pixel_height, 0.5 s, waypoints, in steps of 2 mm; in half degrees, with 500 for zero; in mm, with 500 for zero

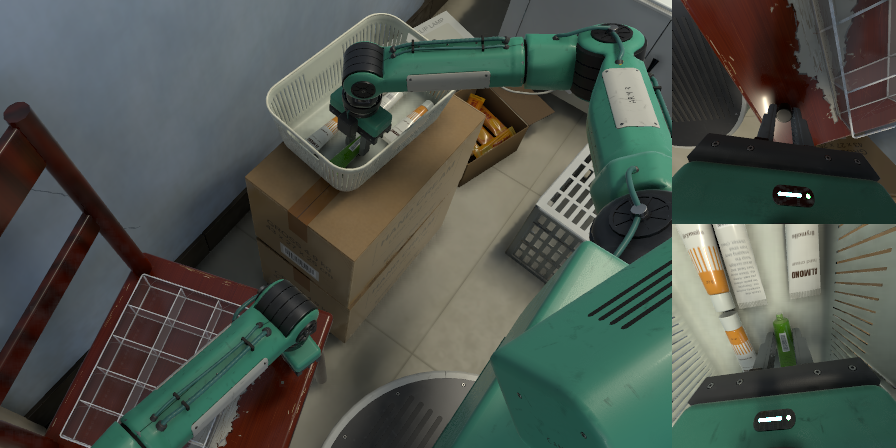R 74 1009 694, 1 100 0, 73 -1 -68, 25. L -44 1050 294, 0 100 0, -62 0 79, 22. Camera 1532, 3 89 46, 100 -3 0

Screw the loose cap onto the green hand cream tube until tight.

R364111316498508500492 L284335287510452490492
